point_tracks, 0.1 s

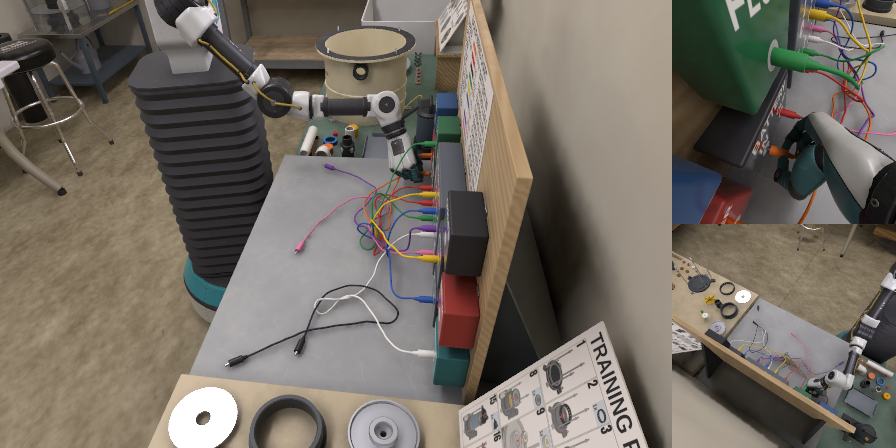R 242 -134 1317, 56 53 64, -13 81 -56, 2, tips 17 34 106, 18 56 108, 6 45 63, -10 43 56, -22 42 50. Base. Camera 1583, -5 -77 -64
0: (400.8, 148.3, 1.240)
1: (421.0, 172.4, 1.323)
2: (420.8, 178.2, 1.310)
3: (0.017, 0.034, 0.106)
4: (0.018, 0.056, 0.108)
5: (0.006, 0.045, 0.063)
6: (-0.010, 0.043, 0.056)
7: (-0.022, 0.042, 0.050)
base: (0.000, 0.000, 0.000)

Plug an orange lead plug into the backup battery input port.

0: (402.7, 147.2, 1.241)
1: (422.8, 171.5, 1.323)
2: (422.6, 176.8, 1.311)
3: (0.021, 0.052, 0.095)
4: (0.023, 0.036, 0.093)
6: (-0.011, 0.044, 0.056)
